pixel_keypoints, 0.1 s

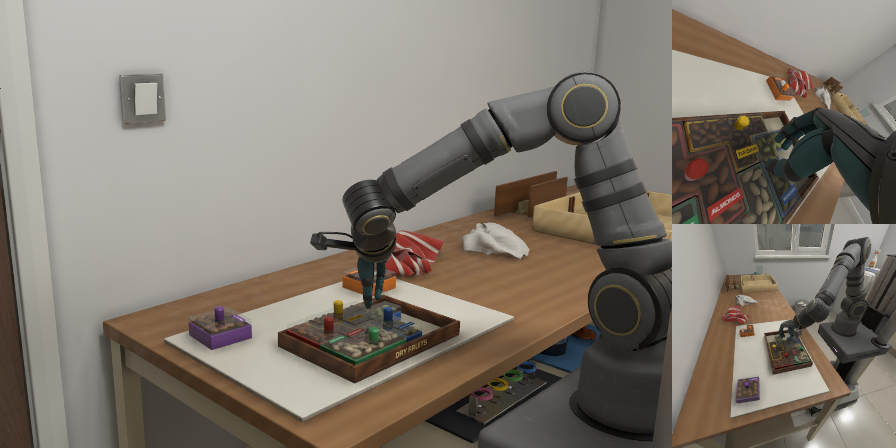R 58 120 1157, -2 95 32, 26 -31 92, 24, tips 13 21 104, 20 58 105, 5 58 105. Base. Camera 498, 1 -97 -25

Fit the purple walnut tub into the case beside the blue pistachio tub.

R490502505490614500486596505t500499501i500501500m500500500 B500500500
